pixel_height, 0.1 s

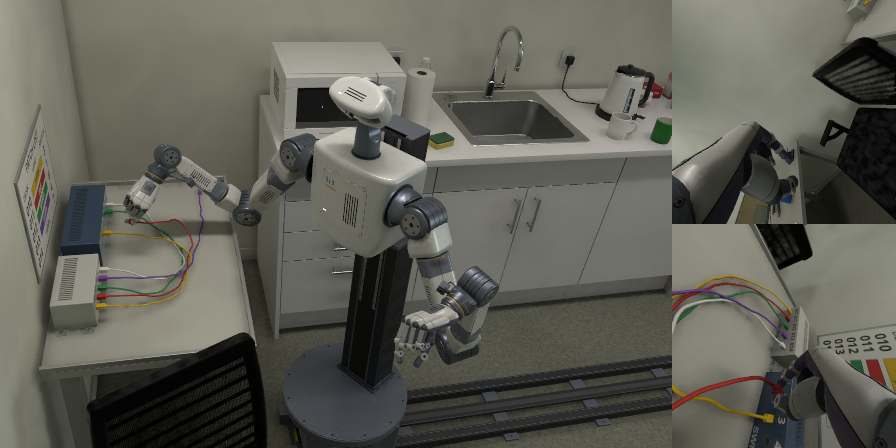R -528 1177 1633, -50 86 4, -8 -1 -100, 2, tips 16 35 125, 17 58 126, 7 45 62, -10 43 56, -22 42 51. L 245 1026 972, -23 78 -57, 91 38 16, 15, tips 15 -26 124, 15 -69 125, 6 -44 74, -10 -41 66, -22 -39 59. Base. Camera 1303, 5 57 82, 100 -8 0

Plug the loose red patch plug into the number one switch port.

R124231106500478500498t505525490i503475489m500500500r500499499l501499500 L409359277t500500500i500500500m500500500r500500500l501500500 B500500500
